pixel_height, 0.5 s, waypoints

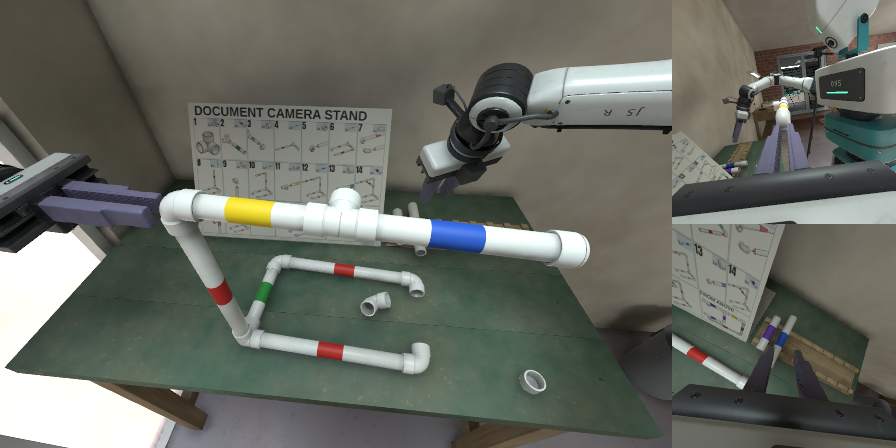R 212 347 455, 5 89 45, 96 -17 24, 36. L -213 195 226, 99 0 -16, -16 0 -99, 12. Base. Head -10 44. Camera 538, 0 69 72, 100 0 0

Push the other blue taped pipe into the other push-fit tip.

R419224061528535522500 L146209342 B500500500
